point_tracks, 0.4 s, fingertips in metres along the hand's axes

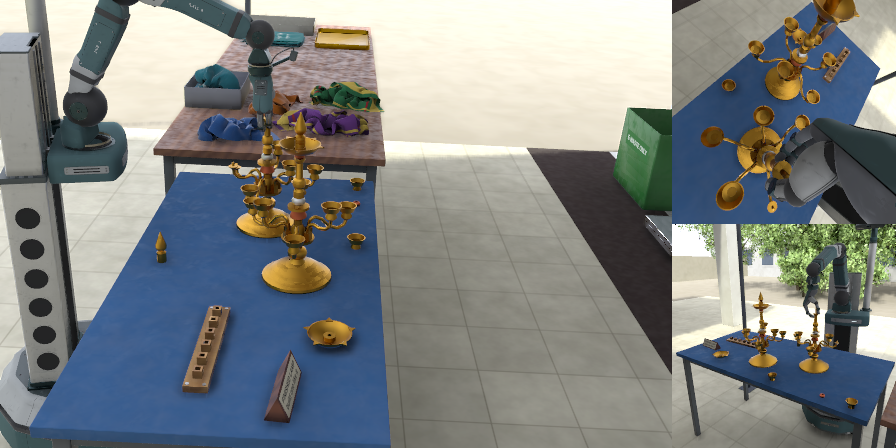R -185 -287 2038, 3 47 88, -9 88 -47, 25, tips 16 27 123, 22 64 125, 4 69 124. Base. Camera 931, 4 -91 -42
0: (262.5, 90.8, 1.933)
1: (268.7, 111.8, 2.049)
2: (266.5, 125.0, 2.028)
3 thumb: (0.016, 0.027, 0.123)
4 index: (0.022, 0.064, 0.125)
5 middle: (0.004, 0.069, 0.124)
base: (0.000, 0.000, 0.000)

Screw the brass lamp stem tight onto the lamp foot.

0: (242.6, 87.6, 1.961)
1: (270.5, 115.5, 2.040)
2: (262.9, 122.9, 2.036)
3 thumb: (0.015, 0.035, 0.122)
4 index: (0.021, 0.062, 0.124)
5 middle: (0.004, 0.066, 0.125)
